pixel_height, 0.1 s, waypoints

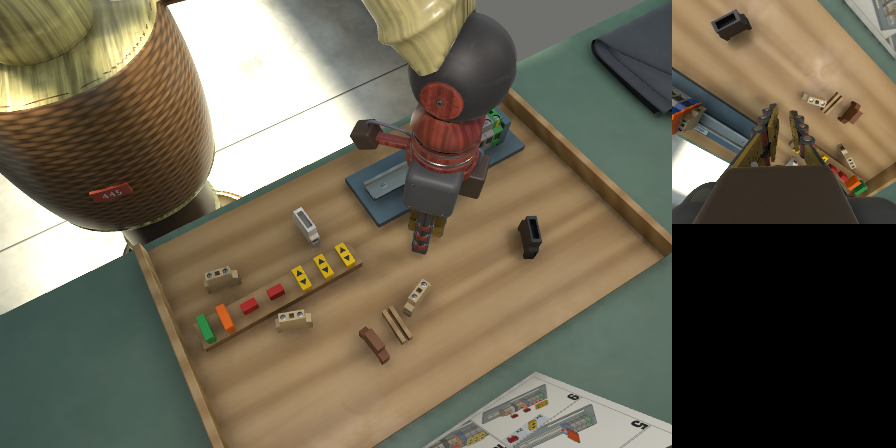R 86 548 297, 0 100 1, -34 1 -94, 18. Camera 644, -4 87 50, 100 5 0

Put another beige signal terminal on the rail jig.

R416275089499537500527
